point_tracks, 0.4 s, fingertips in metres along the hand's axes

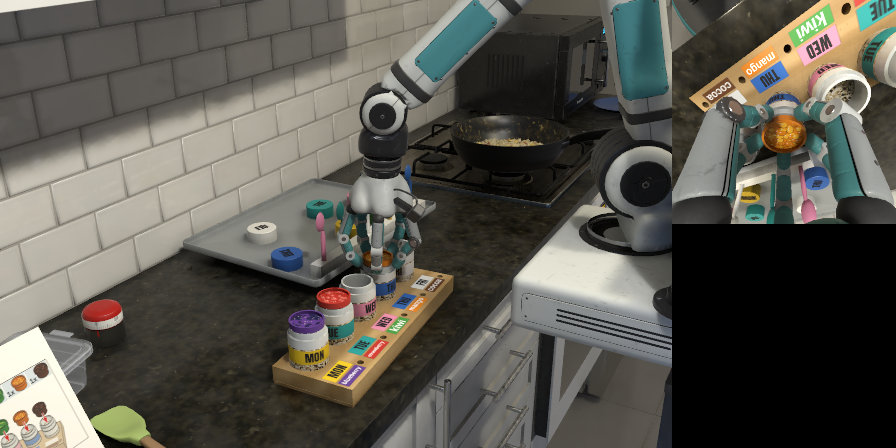R 70 54 1212, -1 90 43, -91 -19 37, 50, tips 0 -32 146, 31 -10 147, 20 26 147, -20 27 147, -31 -10 147. Base. Camera 616, -4 -92 -38
0: (380.0, 188.4, 1.161)
1: (396.9, 259.8, 1.199)
2: (357.8, 251.1, 1.225)
3 thumb: (0.000, -0.032, 0.146)
4 index: (0.031, -0.010, 0.147)
5 middle: (0.020, 0.026, 0.147)
6 ring: (-0.020, 0.027, 0.147)
7 little: (-0.031, -0.010, 0.147)
base: (0.000, 0.000, 0.000)

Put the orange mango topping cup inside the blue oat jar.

0: (378.0, 158.1, 1.194)
1: (400.8, 229.7, 1.228)
2: (350.4, 219.8, 1.262)
3 thumb: (0.000, -0.045, 0.147)
4 index: (0.046, -0.015, 0.146)
5 middle: (0.027, 0.036, 0.147)
6 ring: (-0.027, 0.036, 0.147)
7 little: (-0.043, -0.014, 0.147)
